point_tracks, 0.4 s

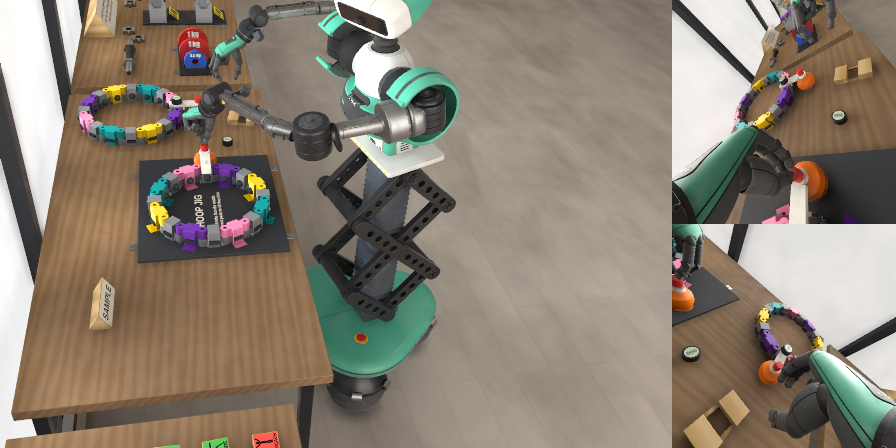R -358 -487 2264, -8 80 59, -95 11 -28, 37, tips 15 21 124, 23 73 126, 6 73 126, -10 40 66, -21 39 60. L -388 -253 2023, -8 79 61, 64 51 -57, 0, tips 15 -40 125, 24 -56 125, 7 -51 126, -10 -41 66, -21 -39 59. Base. Camera 1187, 8 -78 -62
0: (225.9, 40.5, 2.193)
1: (234.9, 74.9, 2.272)
2: (217.6, 75.8, 2.256)
3: (0.015, 0.021, 0.124)
4: (0.023, 0.073, 0.126)
5: (0.006, 0.073, 0.126)
6: (-0.010, 0.040, 0.066)
7: (-0.021, 0.039, 0.060)
10: (201.8, 100.8, 1.950)
11: (205.1, 138.8, 2.017)
12: (201.5, 135.8, 2.029)
13: (0.015, -0.040, 0.125)
14: (0.024, -0.056, 0.125)
15: (0.007, -0.051, 0.126)
16: (-0.010, -0.041, 0.066)
17: (-0.021, -0.039, 0.059)
base: (0.000, 0.000, 0.000)

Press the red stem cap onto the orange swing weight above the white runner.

0: (225.9, 40.5, 2.193)
1: (235.0, 74.9, 2.272)
2: (217.6, 75.8, 2.256)
4: (0.023, 0.072, 0.126)
5: (0.006, 0.072, 0.126)
10: (201.9, 104.8, 1.957)
11: (205.2, 142.5, 2.025)
12: (201.5, 139.4, 2.037)
13: (0.016, -0.051, 0.121)
14: (0.023, -0.049, 0.124)
15: (0.006, -0.046, 0.123)
16: (-0.010, -0.041, 0.064)
17: (-0.021, -0.039, 0.058)
